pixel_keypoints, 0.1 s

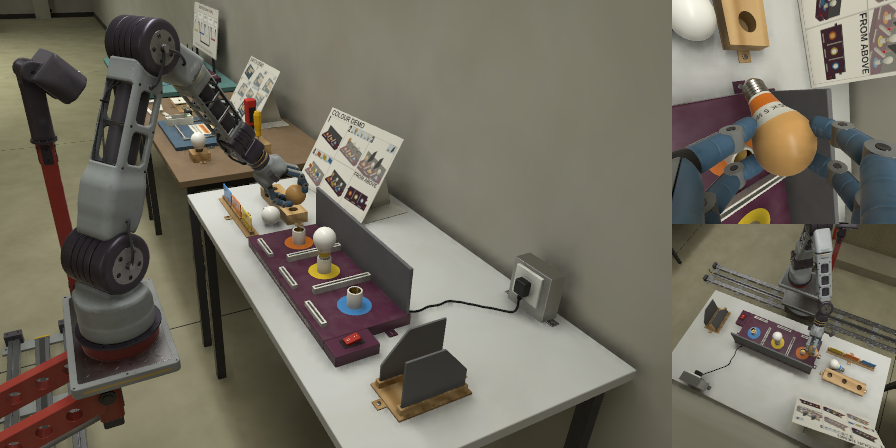R -121 -88 1568, 53 52 67, 74 -67 -7, 43, tips 19 -29 146, 18 29 146, -18 28 146, -18 -26 146. Camera 807, 2 -89 -46

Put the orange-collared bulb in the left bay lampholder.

R434415490455461488464440495t499516495i500478494m500478493r500520494
